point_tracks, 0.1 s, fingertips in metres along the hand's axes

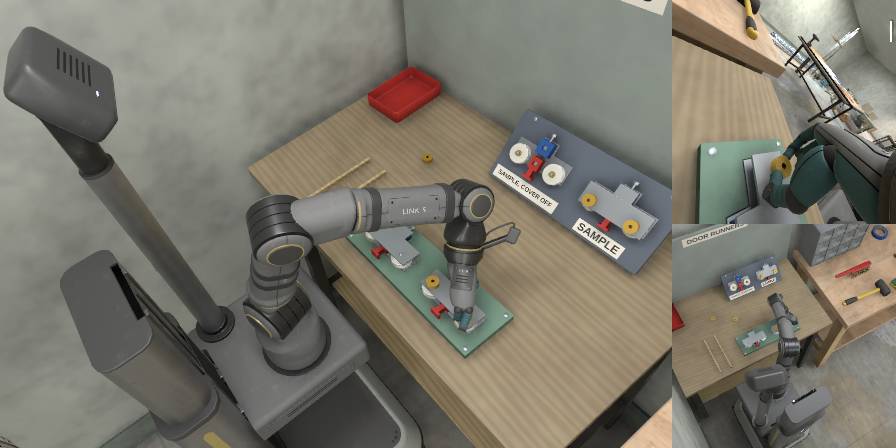R 230 162 925, 17 61 77, -28 78 -55, 10, tips 17 23 90, 14 55 92, 6 38 53. Base. Camera 891, -17 -61 -77
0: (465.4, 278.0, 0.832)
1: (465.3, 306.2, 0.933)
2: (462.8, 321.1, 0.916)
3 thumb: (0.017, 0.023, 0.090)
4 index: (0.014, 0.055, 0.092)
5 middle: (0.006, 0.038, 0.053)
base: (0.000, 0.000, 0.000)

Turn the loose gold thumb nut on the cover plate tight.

0: (466.0, 278.4, 0.831)
1: (461.9, 305.9, 0.934)
2: (467.0, 322.2, 0.913)
3 thumb: (0.017, 0.021, 0.090)
4 index: (0.014, 0.056, 0.092)
